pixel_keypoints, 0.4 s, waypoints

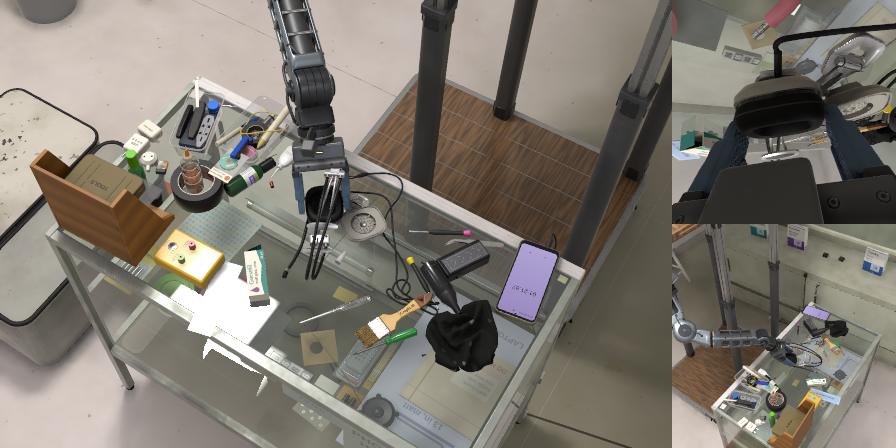R -23 -37 1754, 10 95 31, 99 -10 0, 75. Camera 1495, -2 -55 -84

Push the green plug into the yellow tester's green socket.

R481373500461469500514460500
